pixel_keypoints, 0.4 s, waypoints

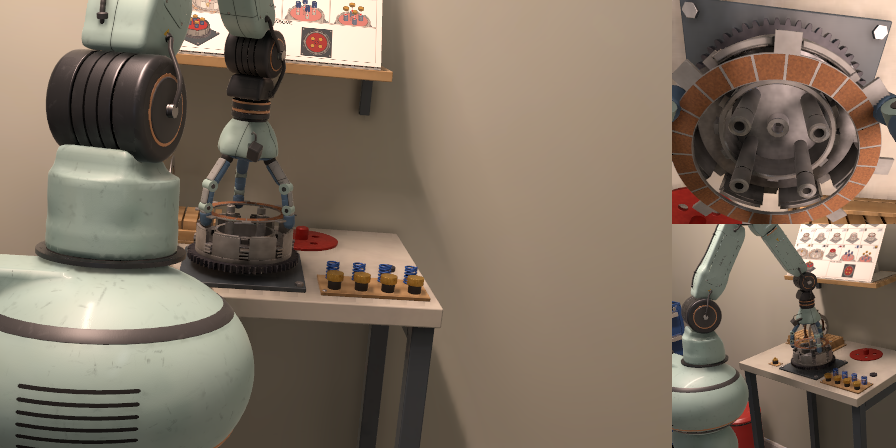R -147 -20 1433, -10 96 26, -94 -17 29, 131, tips 0 -78 146, 60 33 148, -64 38 148. Base. Camera 431, 9 -97 -24

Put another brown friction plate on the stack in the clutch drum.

R412373500446496502369472500t499518504i496493501m515483503 B500500500
